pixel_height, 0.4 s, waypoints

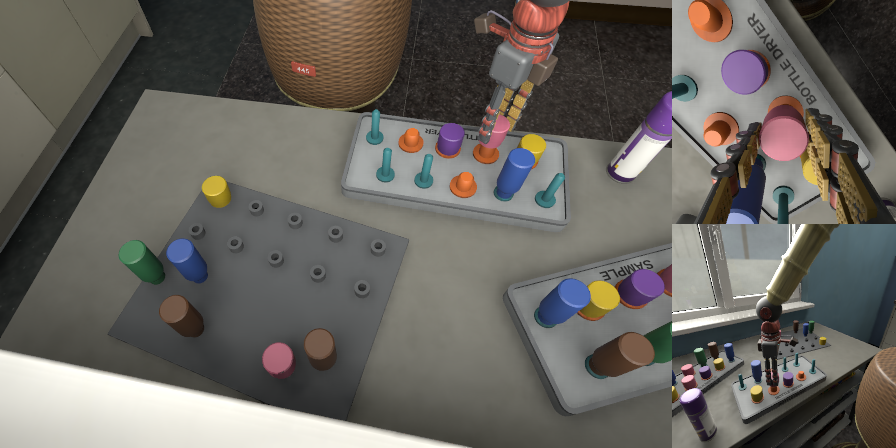R 267 604 558, 0 100 -1, 74 1 67, 46. Base. Camera 711, -4 86 51, 100 4 0

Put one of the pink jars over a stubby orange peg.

R495124104500500499499 B500501500
